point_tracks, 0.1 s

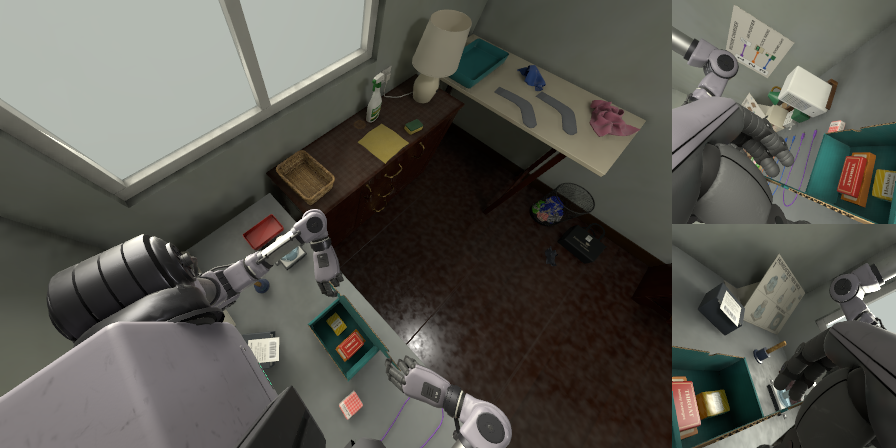R 185 413 650, -24 -4 97, -94 -24 -24, 49, tips 15 15 124, 23 79 126, 5 79 125, -11 40 66, -27 38 59. L -11 197 745, 38 64 67, 5 -74 67, 48, tips 15 -15 125, 23 -78 125, 5 -78 125, -11 -40 66, -27 -38 60. Base. Camera 1011, 0 -40 -91
0: (424.6, 398.6, 0.533)
1: (409.0, 366.6, 0.658)
2: (388.2, 364.5, 0.642)
3: (0.015, 0.015, 0.124)
4: (0.023, 0.079, 0.126)
5: (0.005, 0.079, 0.125)
6: (-0.011, 0.040, 0.066)
7: (-0.027, 0.038, 0.059)
10: (316.0, 263.6, 0.665)
11: (332.3, 273.1, 0.768)
12: (331.1, 291.9, 0.722)
13: (0.015, -0.015, 0.125)
14: (0.023, -0.078, 0.125)
15: (0.005, -0.078, 0.125)
16: (-0.011, -0.040, 0.066)
17: (-0.027, -0.038, 0.060)
base: (0.000, 0.000, 0.000)

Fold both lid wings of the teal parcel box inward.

0: (422.0, 397.6, 0.545)
1: (407.2, 366.3, 0.670)
2: (386.8, 364.2, 0.654)
3: (0.016, 0.015, 0.124)
4: (0.024, 0.079, 0.126)
5: (0.005, 0.078, 0.124)
10: (315.8, 265.0, 0.678)
11: (331.9, 274.2, 0.781)
12: (330.7, 292.8, 0.735)
16: (-0.011, -0.040, 0.065)
